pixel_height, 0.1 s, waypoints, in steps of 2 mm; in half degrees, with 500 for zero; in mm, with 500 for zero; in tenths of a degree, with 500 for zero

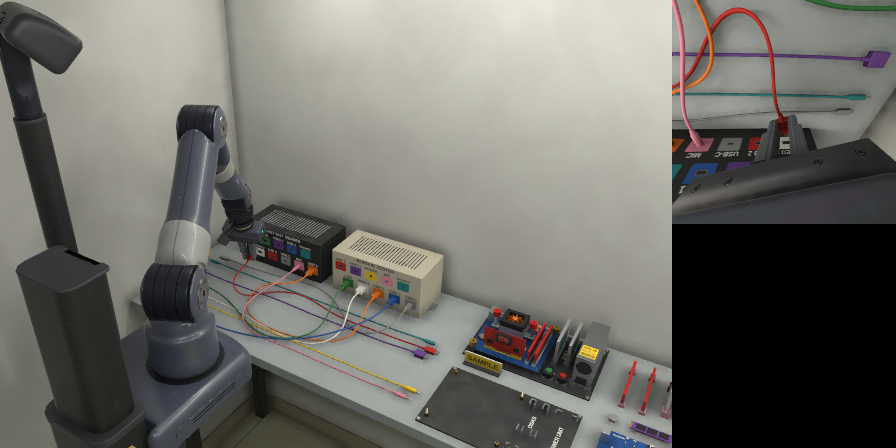R -259 964 1581, 6 97 25, -97 0 23, 15. Base. Camera 1825, 0 48 88, 100 1 0

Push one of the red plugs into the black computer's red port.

R261256428500534500485 B500500500
